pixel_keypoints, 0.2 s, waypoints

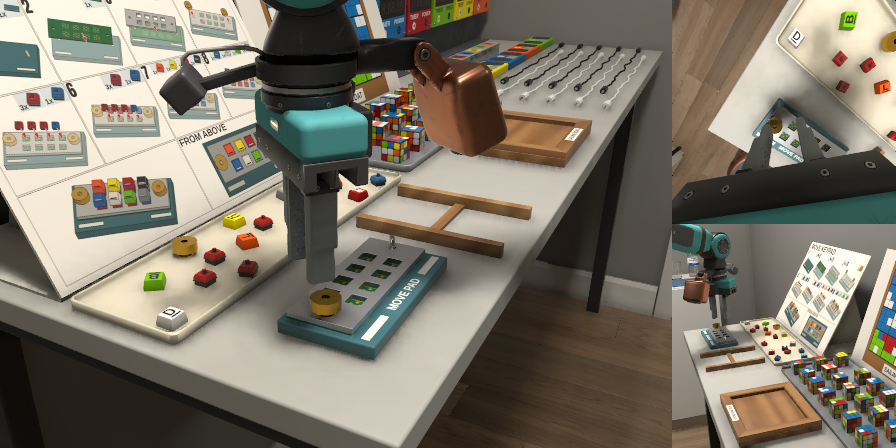R -20 24 516, 1 92 40, -38 -37 85, 33. Camera 293, -1 -92 -40

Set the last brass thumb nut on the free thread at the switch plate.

R414291578431524575413488569
